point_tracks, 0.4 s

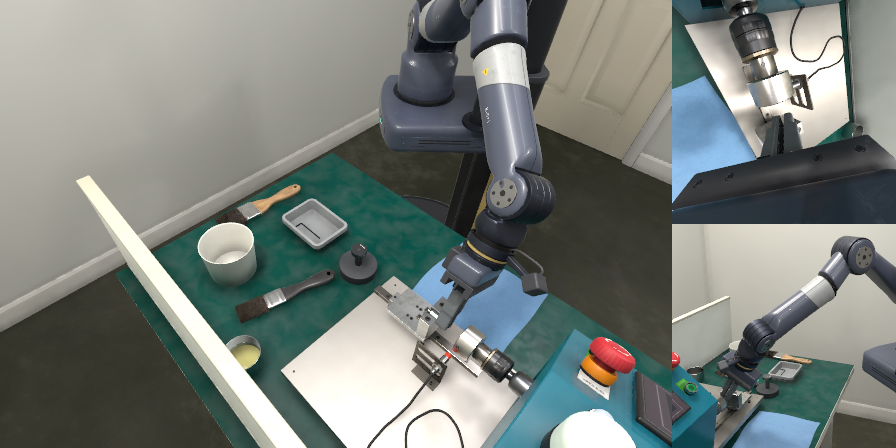R 176 153 647, -35 85 39, -64 8 -76, 4. Camera 681, 0 -69 -72
0: (482.0, 257.2, 0.600)
1: (448.1, 316.4, 0.656)
2: (441.4, 320.4, 0.638)

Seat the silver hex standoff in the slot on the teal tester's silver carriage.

0: (481.1, 257.0, 0.602)
1: (449.3, 314.8, 0.664)
2: (438.2, 321.3, 0.633)
